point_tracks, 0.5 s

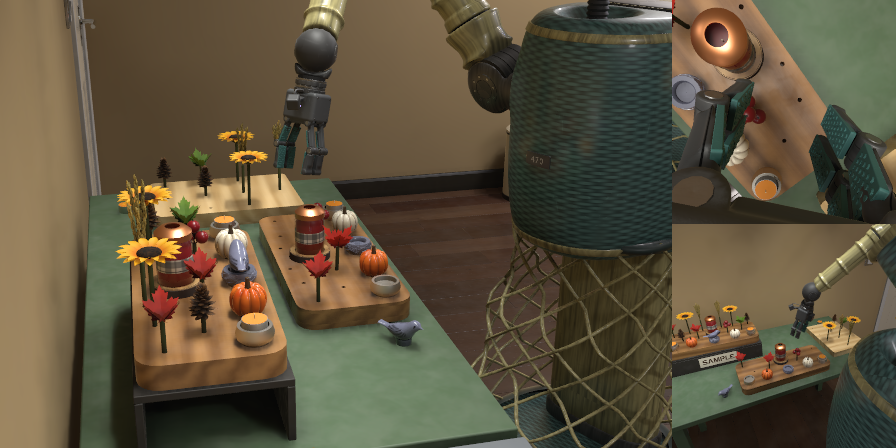R -78 -123 1864, -16 97 16, -77 -23 60, 63. Camera 746, 0 -94 -35
0: (306.4, 104.3, 1.845)
1: (312.3, 166.7, 1.839)
2: (282.1, 159.1, 1.888)

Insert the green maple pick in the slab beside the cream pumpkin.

0: (275.3, 91.3, 1.904)
1: (280.0, 152.1, 1.896)
2: (252.5, 143.9, 1.955)
